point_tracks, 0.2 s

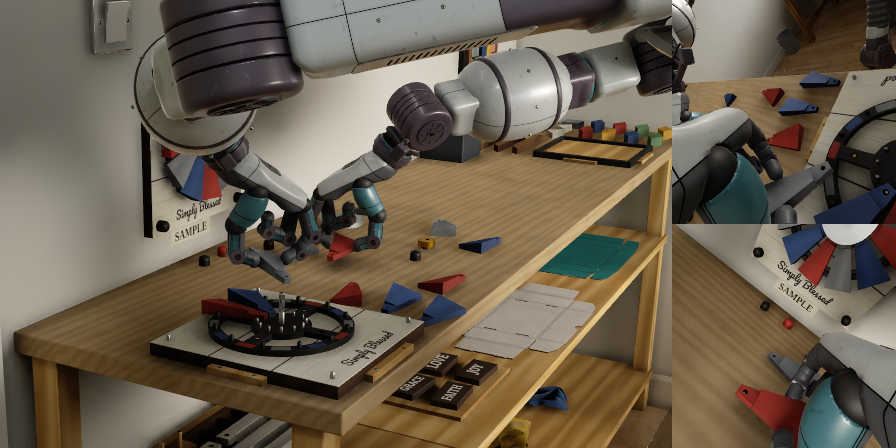R 13 41 1773, 0 97 26, -94 -9 33, 19, tips 24 31 134, 25 84 135, 9 56 79. L -95 57 1540, -12 93 35, -88 6 -47, 18, tips 25 -31 134, 25 -84 135, 9 -55 79. Base. Camera 531, 2 -96 -27
0: (343.2, 176.2, 1.742)
1: (354.2, 249.5, 1.766)
2: (331.6, 247.1, 1.779)
3: (0.024, 0.031, 0.134)
4: (0.025, 0.084, 0.135)
5: (0.009, 0.056, 0.079)
10: (276.6, 183.0, 1.498)
11: (255.6, 264.2, 1.531)
12: (280.4, 262.0, 1.549)
13: (0.025, -0.031, 0.134)
14: (0.025, -0.084, 0.135)
15: (0.009, -0.055, 0.079)
base: (0.000, 0.000, 0.000)

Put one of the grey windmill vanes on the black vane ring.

0: (343.3, 175.5, 1.741)
1: (349.8, 248.3, 1.768)
2: (336.0, 246.9, 1.776)
3: (0.024, 0.039, 0.131)
4: (0.027, 0.075, 0.132)
10: (285.4, 184.7, 1.464)
11: (268.6, 265.2, 1.507)
12: (285.3, 265.6, 1.512)
13: (0.026, -0.048, 0.127)
14: (0.029, -0.065, 0.127)
